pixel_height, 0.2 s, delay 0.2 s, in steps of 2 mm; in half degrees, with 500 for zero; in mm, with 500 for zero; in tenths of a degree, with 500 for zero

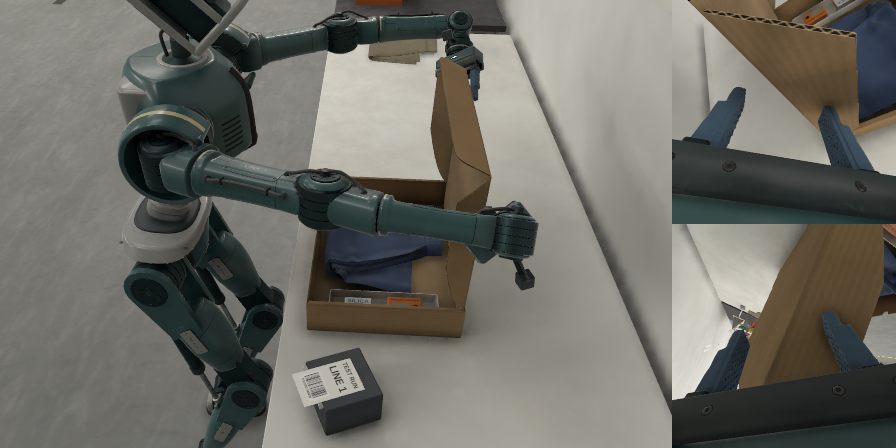R 280 712 905, 4 58 81, -78 53 -34, 72. L 306 704 1404, -5 57 -82, -72 55 42, 72. Base. Camera 1811, 1 61 79, 100 -1 0

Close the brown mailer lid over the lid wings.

R482225549500500499496 L456101553500500500498 B500500500
